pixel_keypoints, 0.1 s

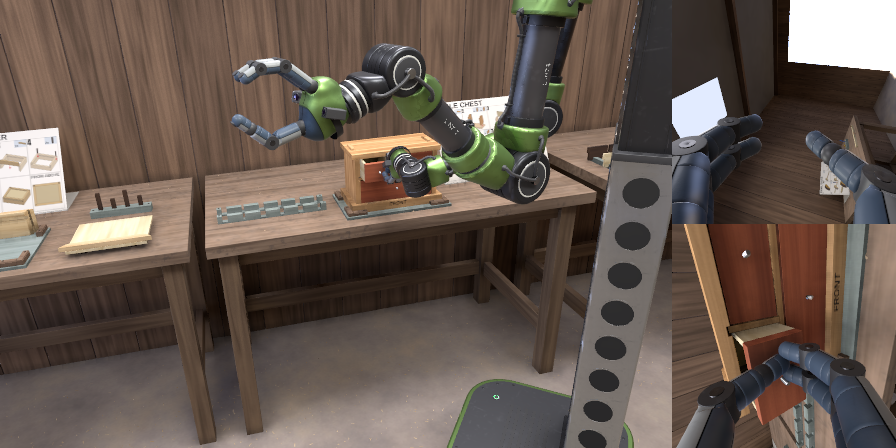R 160 -160 1611, -16 12 98, 16 98 -9, 0, tips 0 -4 144, 12 4 146, -12 5 146. L -120 -165 706, -87 0 -50, -17 94 30, 40, tips 0 29 145, 12 -28 147, -12 -28 147. Base. Camera 1489, -5 -91 -41

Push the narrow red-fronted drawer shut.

R558401520548411518549420518t500500500i500499500m500499500 L488328500407347500412279500t500500500i500500500m500500500 B500500500
